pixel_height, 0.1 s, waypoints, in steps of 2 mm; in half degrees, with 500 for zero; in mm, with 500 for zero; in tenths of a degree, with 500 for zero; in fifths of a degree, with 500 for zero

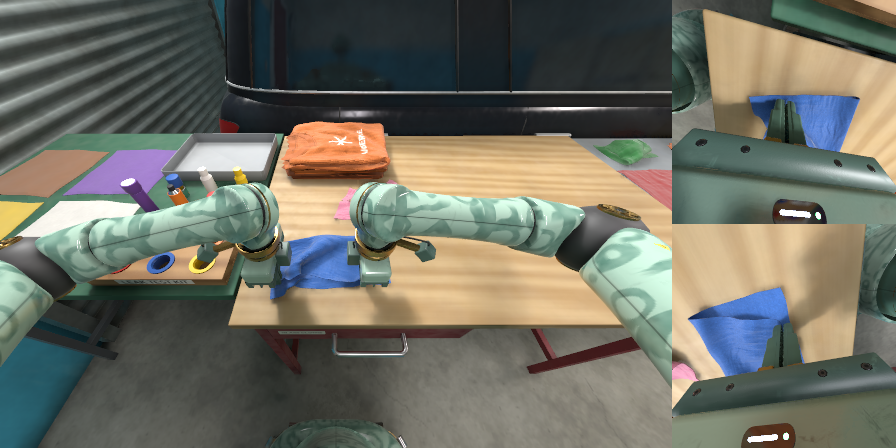R 65 435 231, 0 100 3, 0 3 -100, 2. L -128 435 230, 0 100 4, 0 -4 100, 2. Base. Head 0 49. Camera 1251, 0 75 66, 100 0 0

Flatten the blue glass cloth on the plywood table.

R366276408500500500498 L275276408500500500498 B500500500 E500499
